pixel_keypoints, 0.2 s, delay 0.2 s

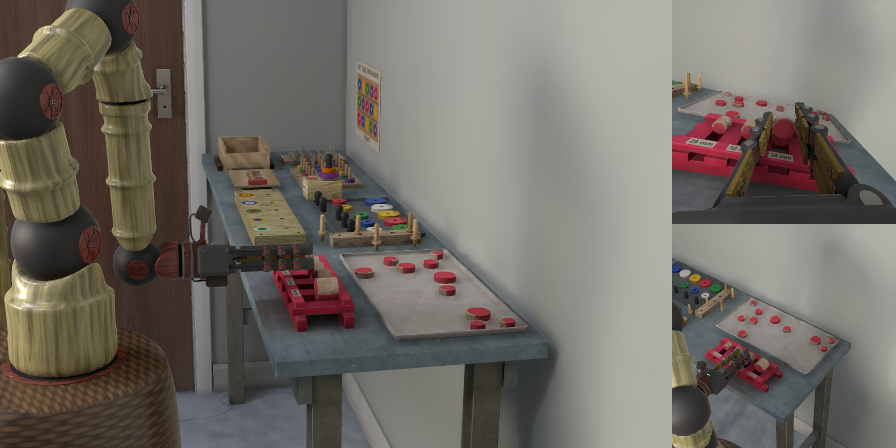R -65 56 1715, 98 -3 20, 20 1 -98, 34. Base. Camera 600, 1 -96 -27

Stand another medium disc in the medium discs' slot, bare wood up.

R394551500461547497465549502 B500500500
